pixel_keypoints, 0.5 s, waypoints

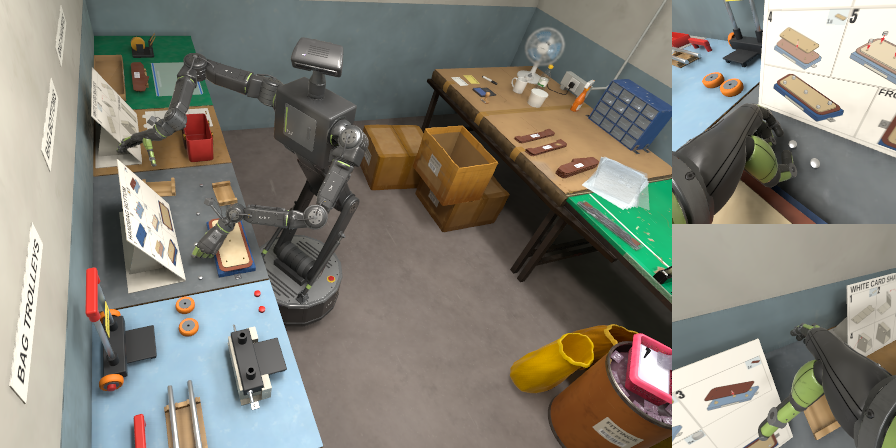R -761 -245 1649, -33 93 17, -91 -36 18, 96, tips 15 -31 112, 21 125 112, 4 125 113, -12 125 109, -29 121 88. L -529 102 1663, -57 44 69, 34 -63 69, 13, tips 17 -27 106, 18 -67 107, 6 -44 74, -10 -40 66, -21 -39 59. Base. Camera 1332, 15 -70 -70

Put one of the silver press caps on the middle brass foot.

R309357500t499499500i500500500m500501499r500500500l500500500 L370525511361539510356548510t500500500i500500500m500500500r500500500l500500500 B500500500
